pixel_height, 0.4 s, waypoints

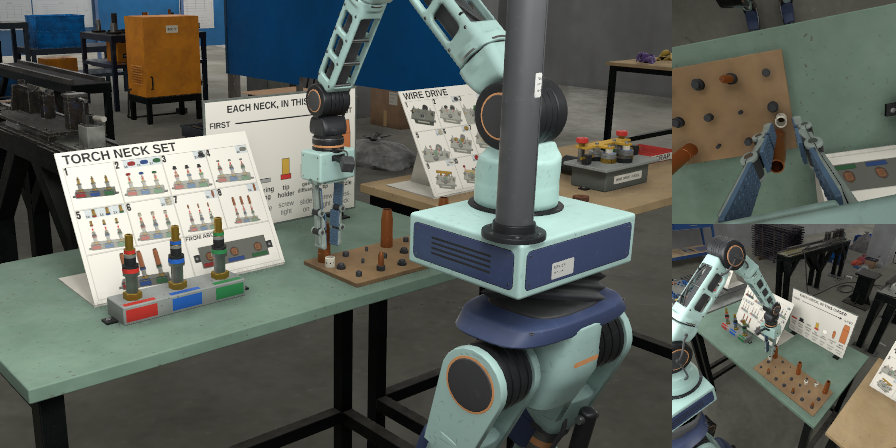R -15 510 1684, 0 100 -1, -73 -1 -69, 28. Base. Camera 586, 0 28 96, 100 0 0

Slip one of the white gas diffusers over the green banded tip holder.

R329253038501498500500 B500500500
